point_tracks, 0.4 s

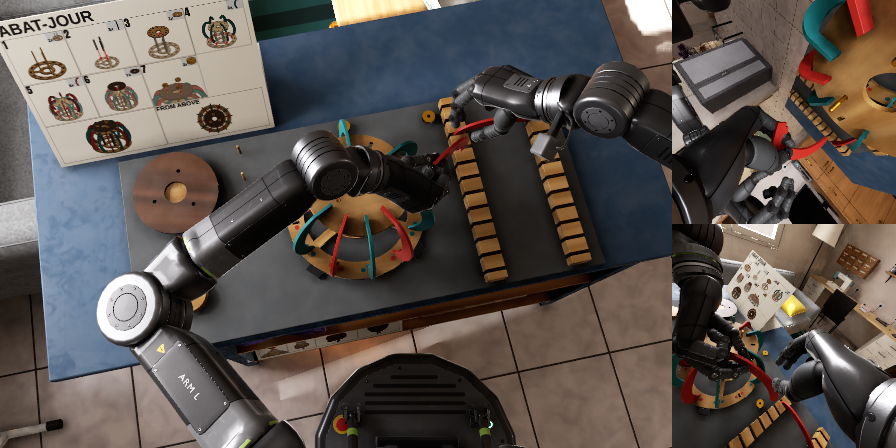R 198 -145 950, -26 35 90, -72 -69 6, 20, tips 15 29 125, 24 64 126, 6 65 126, -10 41 66, -22 39 59. L 151 -92 969, 60 -54 59, -55 -82 -19, 0, tips 15 -41 123, 24 -51 125, 6 -53 125, -10 -43 56, -22 -42 51. Base. Camera 1165, -1 -27 -96
0: (509.1, 81.0, 0.842)
1: (478.0, 134.5, 0.949)
2: (458.4, 116.0, 0.951)
3: (0.015, 0.029, 0.125)
4: (0.024, 0.064, 0.126)
5: (0.006, 0.065, 0.126)
6: (-0.010, 0.041, 0.066)
7: (-0.022, 0.039, 0.059)
10: (390.9, 203.5, 0.898)
11: (431.3, 156.8, 0.967)
12: (438.1, 167.8, 0.971)
13: (0.015, -0.041, 0.123)
14: (0.024, -0.051, 0.125)
15: (0.006, -0.053, 0.125)
16: (-0.010, -0.043, 0.056)
17: (-0.022, -0.042, 0.051)
base: (0.000, 0.000, 0.000)

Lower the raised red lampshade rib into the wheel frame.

0: (499.3, 95.9, 0.869)
1: (469.5, 146.3, 0.975)
2: (450.5, 128.4, 0.977)
3: (0.015, 0.030, 0.125)
4: (0.024, 0.063, 0.126)
5: (0.006, 0.064, 0.126)
6: (-0.010, 0.040, 0.066)
7: (-0.021, 0.039, 0.059)
10: (390.9, 203.5, 0.898)
11: (431.2, 156.8, 0.967)
12: (438.1, 167.8, 0.971)
13: (0.015, -0.056, 0.117)
14: (0.023, -0.049, 0.124)
15: (0.005, -0.041, 0.118)
17: (-0.021, -0.041, 0.052)
